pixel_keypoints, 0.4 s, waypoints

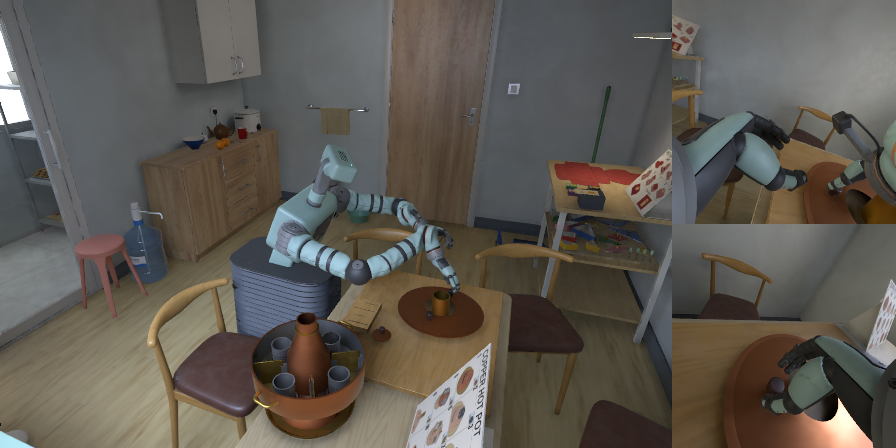R 419 223 1492, 31 83 46, 23 40 -88, 42, tips 12 12 104, 18 66 105, 4 66 105. L 411 85 1602, 8 76 -65, -100 5 -7, 42, tips 13 -12 104, 18 -66 105, 4 -67 105. Base. Camera 1658, -1 -91 -42

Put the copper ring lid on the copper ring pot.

R602535485607569483614579489t500500500i500500500m500501500 L597496500597532501611530500t500500500i500500500m500500500 B500500500
